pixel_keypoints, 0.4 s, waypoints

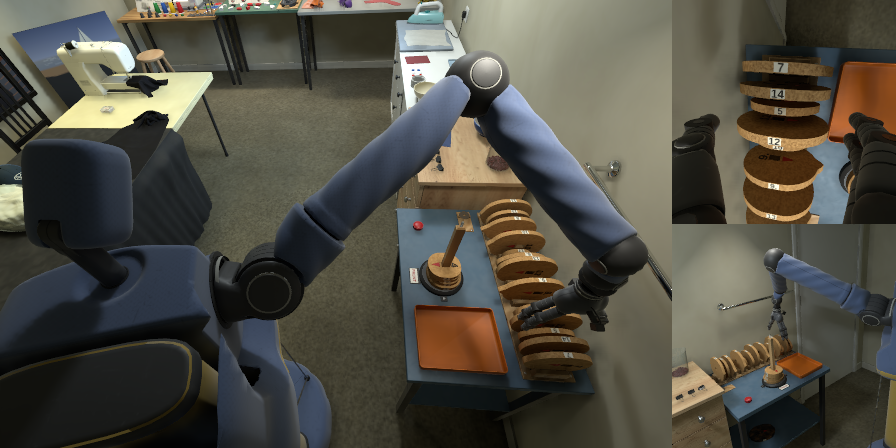R 632 272 870, 19 64 75, -98 6 19, 152, tips 0 -97 174, 15 95 175, -15 95 176. Base. Camera 1060, -5 -64 -77

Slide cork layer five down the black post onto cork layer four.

R723643608t500500500i500500500m500500500 B500500500
